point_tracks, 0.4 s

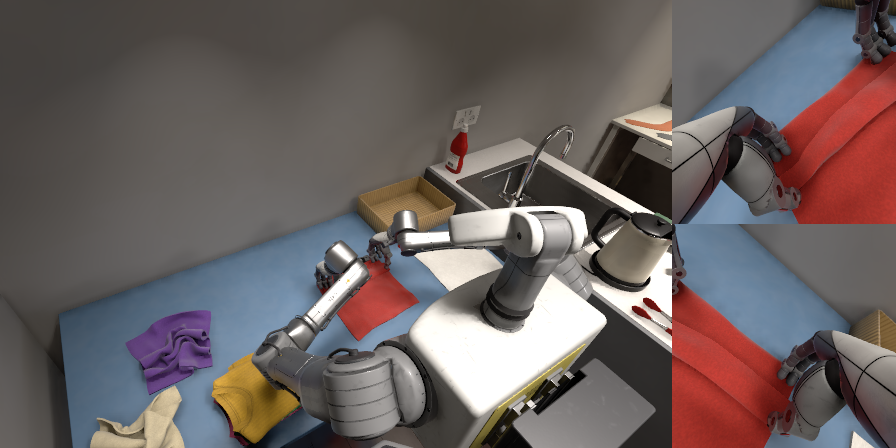R 160 139 1448, 7 86 51, -59 -38 71, 43, tips 14 21 134, 25 81 135, 7 81 135, -12 81 132. L -12 219 1343, 5 86 50, 45 43 -78, 43, tips 14 -21 134, 25 -80 135, 6 -81 135, -12 -81 131. Base. Camera 1081, 5 -75 -66
0: (378.7, 233.4, 1.387)
1: (385.0, 265.2, 1.426)
2: (373.3, 257.4, 1.471)
3: (0.014, 0.021, 0.134)
4: (0.025, 0.081, 0.135)
5: (0.007, 0.081, 0.135)
6: (-0.012, 0.081, 0.132)
10: (329.5, 258.8, 1.283)
11: (335.6, 293.4, 1.318)
12: (327.3, 282.8, 1.368)
13: (0.014, -0.021, 0.134)
14: (0.025, -0.080, 0.135)
15: (0.006, -0.081, 0.135)
16: (-0.012, -0.081, 0.131)
base: (0.000, 0.000, 0.000)

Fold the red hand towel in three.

0: (383.1, 238.6, 1.371)
1: (389.4, 270.3, 1.412)
2: (377.4, 262.3, 1.456)
3: (0.014, 0.022, 0.134)
5: (0.007, 0.080, 0.135)
6: (-0.012, 0.080, 0.132)
10: (332.9, 263.9, 1.271)
11: (338.9, 298.7, 1.306)
12: (330.6, 287.8, 1.356)
